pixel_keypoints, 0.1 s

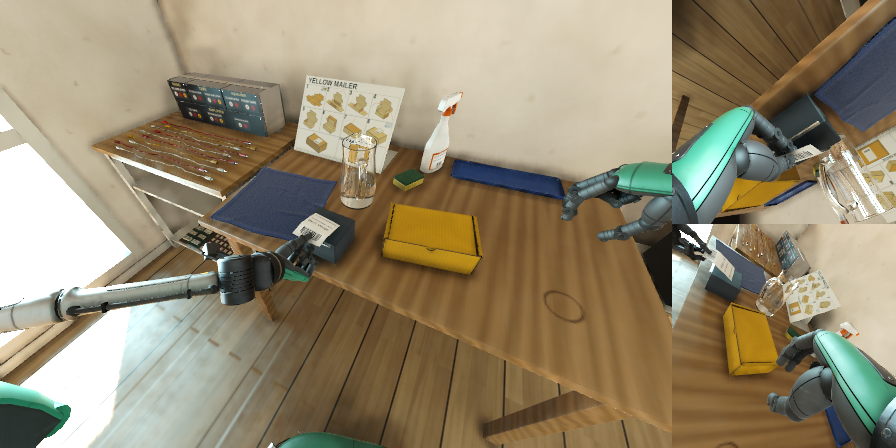R 411 -2 401, -5 57 82, -61 -67 43, 38, tips 15 21 124, 24 73 125, 6 73 125, -10 40 66, -21 39 60. L -66 37 580, 50 -61 62, -3 -72 -69, 0, tips 14 -41 125, 24 -49 125, 6 -54 125, -9 -40 60, -21 -40 55. Base. Head 11 37. Camera 1288, -2 -71 -70

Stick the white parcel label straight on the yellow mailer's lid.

R808413588751504576719477563t500500500i500500500m501500500r500500500l500500500 L455568455486505463486518471t502487495i497505498m500505498r500500498l500500498
